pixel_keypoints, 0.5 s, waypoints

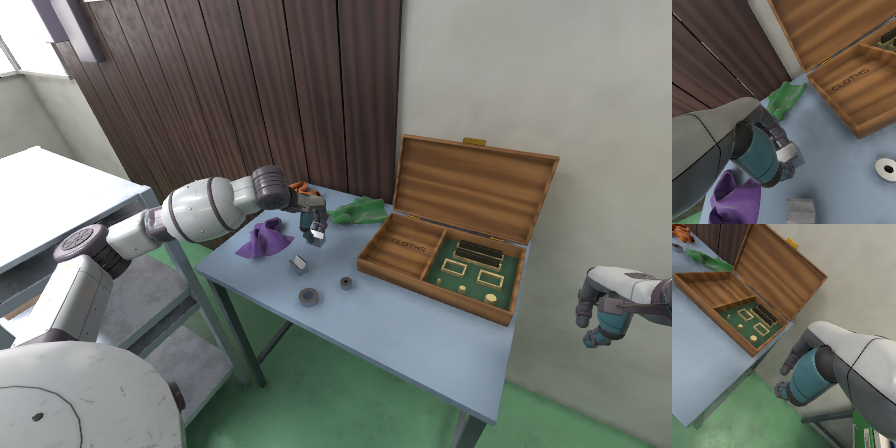R 430 178 533, 7 79 62, 29 -61 74, 5, tips 21 40 154, 24 77 155, 9 54 93. L -63 27 954, 8 79 61, -48 57 -67, 29, tips 21 -34 153, 29 -83 155, 5 -83 154. Base. Camera 1554, -8 -79 -61

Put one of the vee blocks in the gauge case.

R785583502752666498748643505t500500500i500499500m500500500 L545468425542526435546515426t503468489i500523493m500512496 B500500500
